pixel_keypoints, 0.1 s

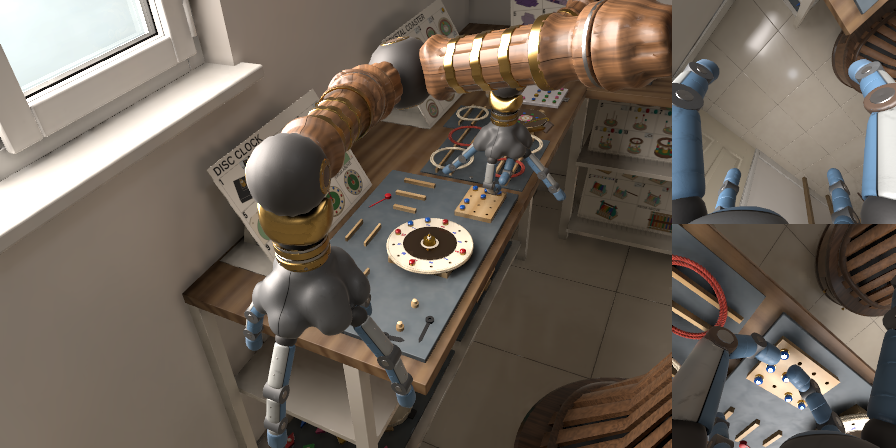R 402 -90 1440, 11 80 59, -57 54 -62, 18, tips 0 -18 163, 146 0 158, 0 19 163, -142 0 161. L -14 178 739, 11 80 59, 48 -56 67, 195, tips 0 110 179, 110 0 179, 0 -110 179, -110 0 179. Camera 867, -11 -80 -59

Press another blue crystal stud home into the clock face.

R664380499665437501658451498t500500500i499500500m500500500r497500497 L475605500526625500442811500
